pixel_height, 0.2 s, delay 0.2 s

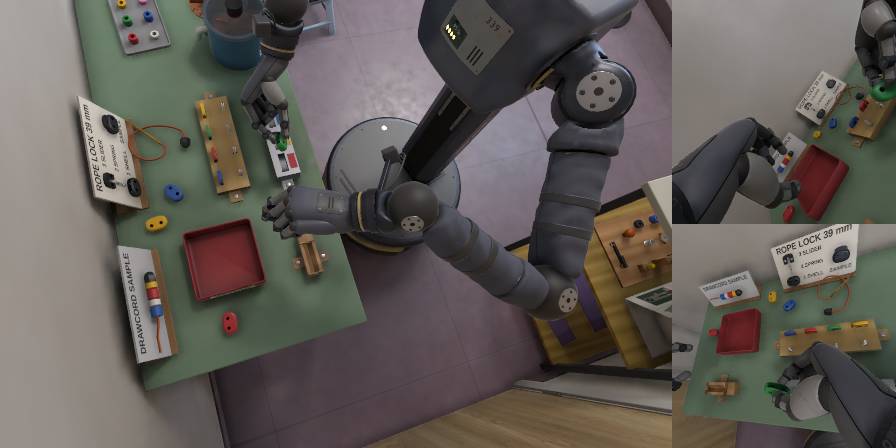R -5 691 378, 46 56 -69, -84 53 -13, 1, tips 15 37 124, 16 60 125, 7 45 63, -10 41 56, -22 41 52. L 7 659 199, -48 87 -13, 87 45 -19, 24, tips 15 -20 125, 15 -74 126, 6 -43 73, -10 -41 63, -21 -38 57. Base. Camera 812, 14 95 29, 99 -15 0

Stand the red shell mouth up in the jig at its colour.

R270108102509489531499t501510497i501489497m500500500r500502499l500501499 L255271110512480475499t500501500i500501500m500500500r500500502l501500501 B500500500
